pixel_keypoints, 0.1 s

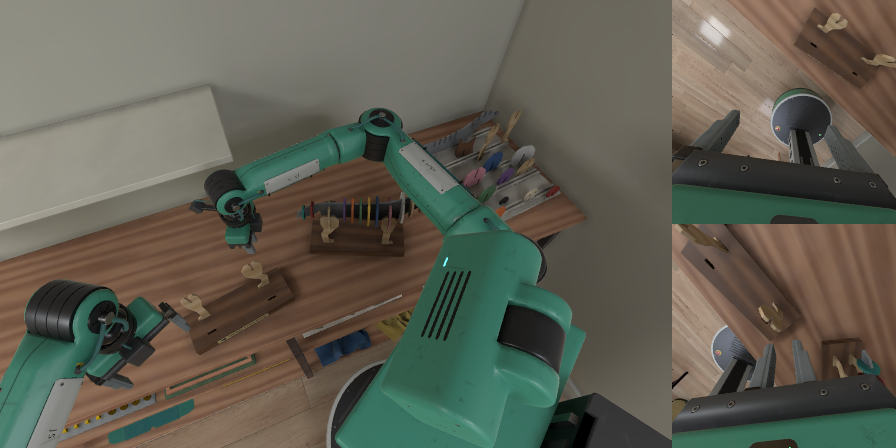R -214 51 879, 4 56 83, -1 -83 56, 22. L -313 223 604, 5 55 83, 62 -67 41, 110. Base. Camera 994, -4 -55 -83

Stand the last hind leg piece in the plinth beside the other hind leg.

R422470516431522514435502513 L280660500349646500287738500 B500500500
